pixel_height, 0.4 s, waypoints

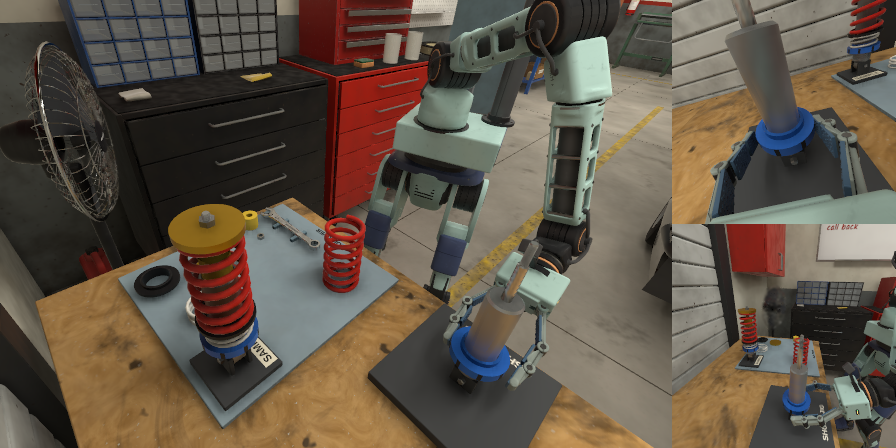R 252 467 310, -66 36 -66, -71 1 71, 93. Base. Camera 552, 3 59 81, 100 -5 0

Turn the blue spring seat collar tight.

R463358084500500500499 B500500501
